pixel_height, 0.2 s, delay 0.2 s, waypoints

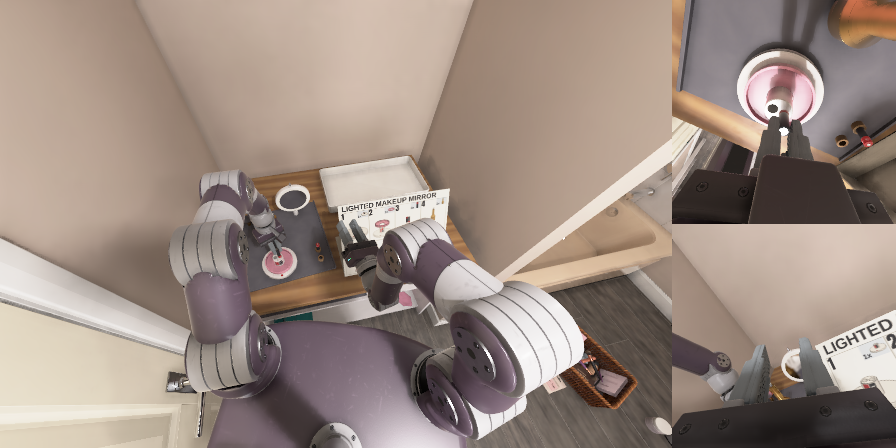R 34 603 424, -39 -9 92, 83 39 39, 36. L -225 822 469, 10 99 -13, 80 -1 60, 12. Base. Camera 933, 0 81 58, 100 0 0

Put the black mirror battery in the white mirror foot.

R346224329 L278253086515500510488 B500500500
